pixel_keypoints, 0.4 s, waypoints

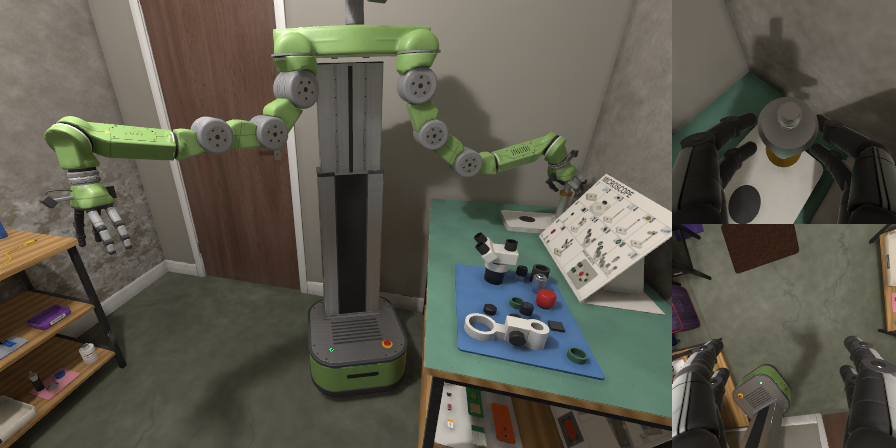R -576 47 775, 7 96 28, -86 -9 50, 126, tips 18 -74 147, 18 74 147, -18 74 147, -18 -74 147. L 934 -142 1252, 64 55 53, 37 38 -85, 59, tips 18 37 146, 18 -37 147, -18 -39 147, -18 40 147. Base. Camera 1348, -3 -91 -42

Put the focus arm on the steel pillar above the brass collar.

R255456500 L720412491740446487717437496t500500500i500500500m500501500r500498500 B499500500
